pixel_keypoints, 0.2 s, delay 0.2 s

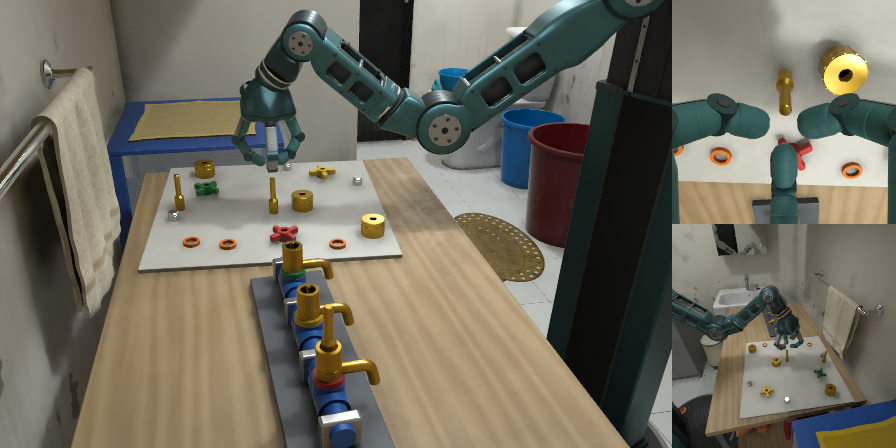R -115 -100 1075, 0 89 46, 94 16 -31, 21, tips 0 -19 136, 16 9 136, -16 9 136. Base. Camera 504, 0 -89 -46

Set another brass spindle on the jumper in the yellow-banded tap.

R432329507425424507446429507t500501500i499500500m501500500 B500500500
